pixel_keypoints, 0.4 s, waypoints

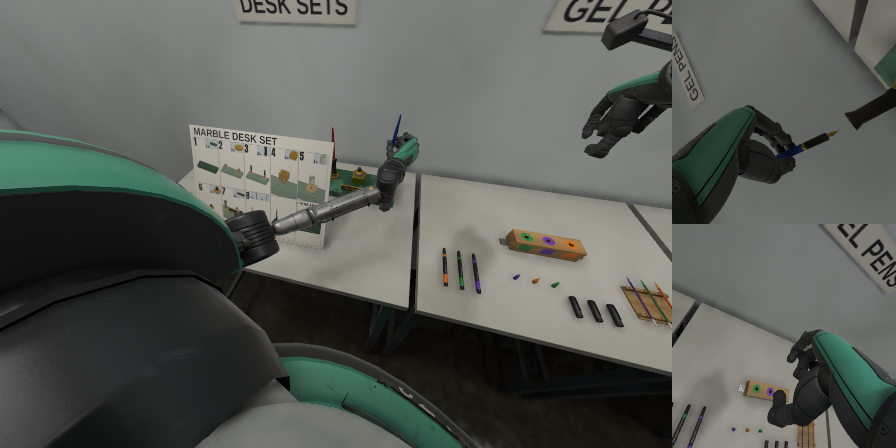R 448 -139 404, 2 64 76, 50 -67 55, 26, tips 16 18 107, 16 76 108, 6 43 75, -10 40 66, -22 39 60. L 177 -248 683, -24 -75 62, -97 22 -10, 5, tips 14 -36 125, 24 -54 126, 6 -57 125, -10 -42 58, -22 -42 52. Base. Head 35 49. Camera 564, -2 -64 -77

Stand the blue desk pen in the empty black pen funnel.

R816268500747394496744374504t500500500i500500500m500500499r500500500l500500500 L571422519552388517557386515t501492498i500504499m499503498r500500500l500500500 B500500500
